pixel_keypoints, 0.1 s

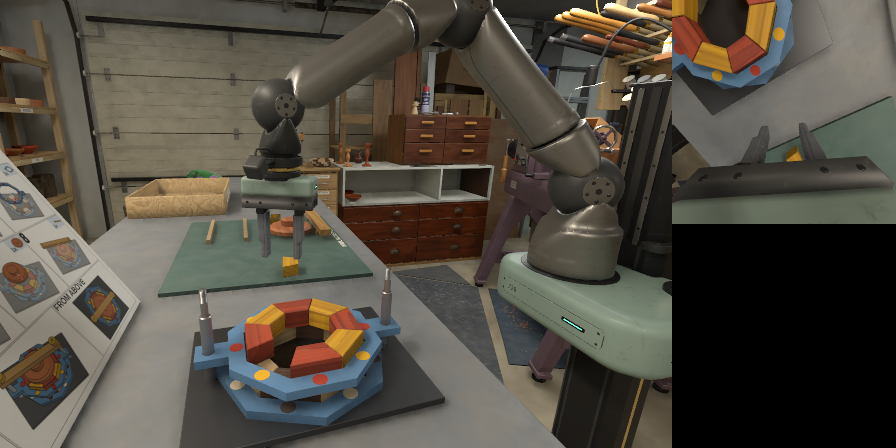R -89 42 577, -2 96 27, -99 -5 12, 42. Base. Camera 293, 1 -96 -27

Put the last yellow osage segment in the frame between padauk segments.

R448426602467526603432525589 B500500500
